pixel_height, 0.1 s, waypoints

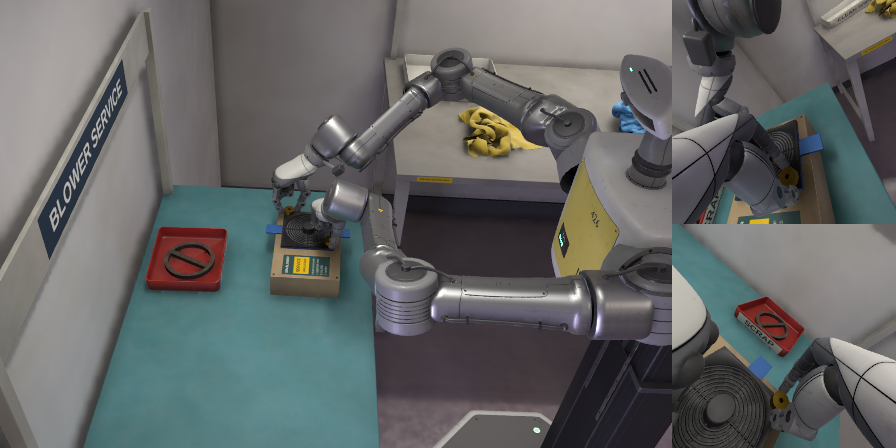R -51 1069 1291, 0 100 -1, -99 0 -16, 12, tips 15 31 134, 16 70 136, 7 49 68, -11 47 60. L 51 1069 1186, 0 100 0, 33 0 -94, 12, tips 15 -30 134, 17 -69 136, 7 -48 68, -11 -47 60. Base. Camera 1162, 4 65 76, 100 -6 0

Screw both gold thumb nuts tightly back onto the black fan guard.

R290207092500498500501t500498500i500499499m500500500r500500500 L326239092500500500501t500501500i500501500m500500501r500500500 B500500500
